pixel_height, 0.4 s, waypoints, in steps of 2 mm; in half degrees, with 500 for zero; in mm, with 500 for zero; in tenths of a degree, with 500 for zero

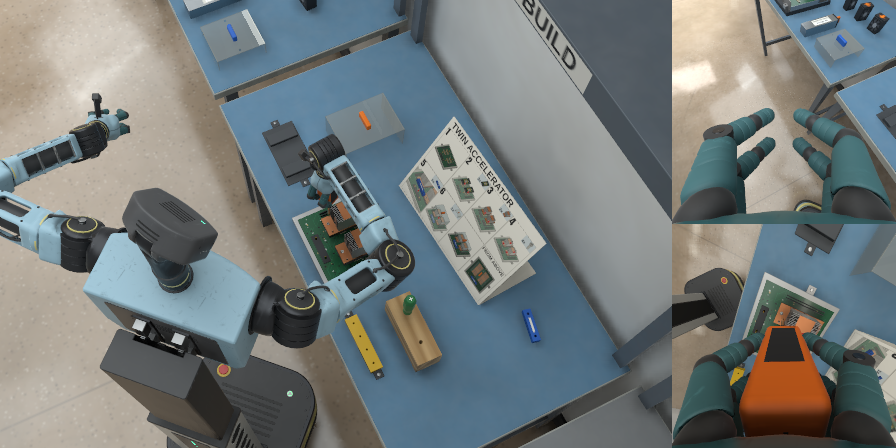R -31 1808 896, 1 100 2, 64 -2 77, 35, tips 19 -26 130, 19 25 130, -19 23 130, -19 -23 130. L -599 1771 1097, 1 71 70, 100 -1 -1, 19, tips 19 17 131, 19 -18 131, -19 -17 131, -19 18 131. Base. Camera 2907, -1 91 41, 100 1 0

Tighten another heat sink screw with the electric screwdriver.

R328199532499500500485t499533484i501453470m501456473r501544473 L112118568500500500501i500500500m500500500 B500500500
